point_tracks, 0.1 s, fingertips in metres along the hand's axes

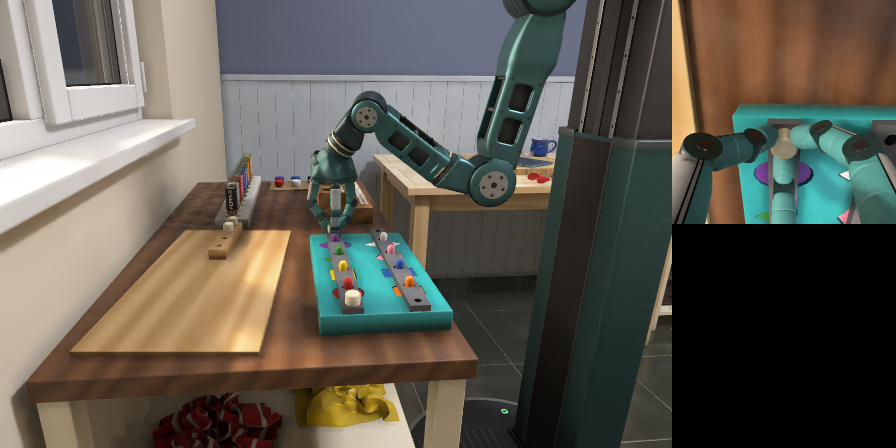R -6 2 949, -1 95 31, 92 13 -38, 13, tips 0 -14 151, 13 7 150, -14 8 152. Base. Camera 1154, 1 -95 -31
0: (332.4, 166.8, 0.911)
1: (324.8, 223.1, 0.955)
2: (339.4, 225.2, 0.942)
3 thumb: (0.000, -0.014, 0.151)
4 index: (0.013, 0.007, 0.150)
5 middle: (-0.014, 0.008, 0.152)
base: (0.000, 0.000, 0.000)

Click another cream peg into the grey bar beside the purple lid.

0: (331.8, 165.7, 0.909)
1: (318.1, 221.3, 0.959)
2: (346.3, 225.1, 0.934)
3 thumb: (-0.001, 0.022, 0.123)
4 index: (-0.029, -0.016, 0.107)
5 middle: (0.030, -0.019, 0.104)
